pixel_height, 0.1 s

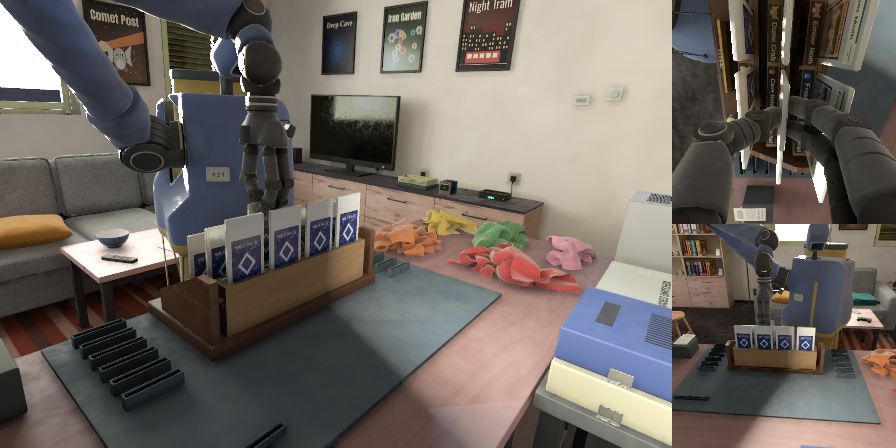R -136 192 783, 2 100 -3, 75 -4 -66, 1, tips 0 -13 176, 15 11 178, -15 11 178. Base. Camera 436, 1 28 96, 100 -4 0

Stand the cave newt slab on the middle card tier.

R263204241500499500499t500518492i500488494m500487494 B500500500
